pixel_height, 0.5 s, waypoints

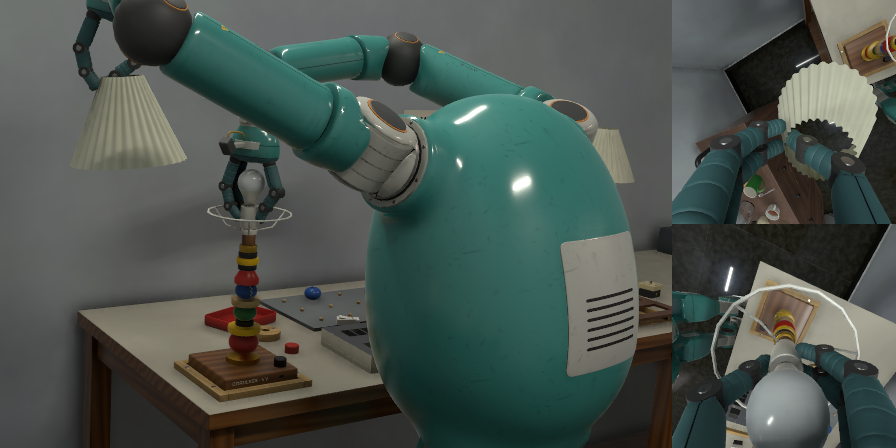R -121 312 1620, -1 100 0, -86 -1 51, 20, tips 0 -19 144, 12 19 146, -12 17 145. L -335 98 1444, -22 98 -2, 97 22 9, 0, tips 0 9 145, 12 -6 147, -12 -6 147. Base. Camera 601, 1 19 98, 100 -7 0

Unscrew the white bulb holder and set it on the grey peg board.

R249211290500373500485t500528486i500477491m500480492 L099080502500500500500t500492496i500507497m500506498 B500500500
